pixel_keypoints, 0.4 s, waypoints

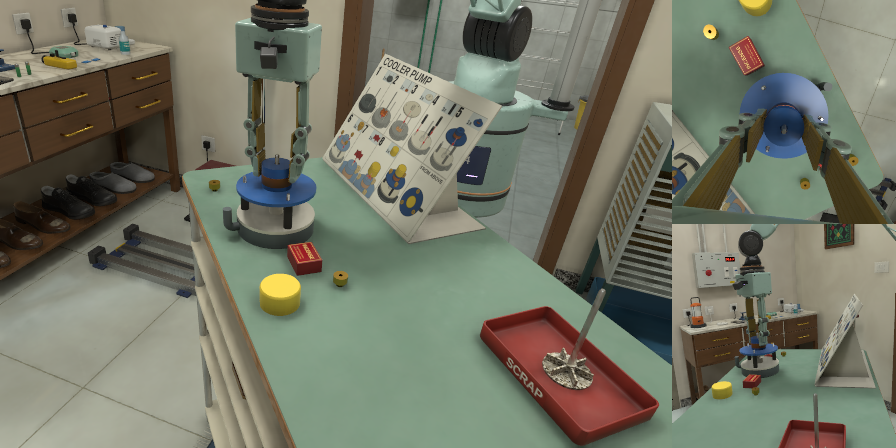R -107 -109 885, -8 86 50, -97 -19 17, 55. Camera 499, 8 -86 -50

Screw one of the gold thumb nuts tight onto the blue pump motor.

R442313501466417498415403503
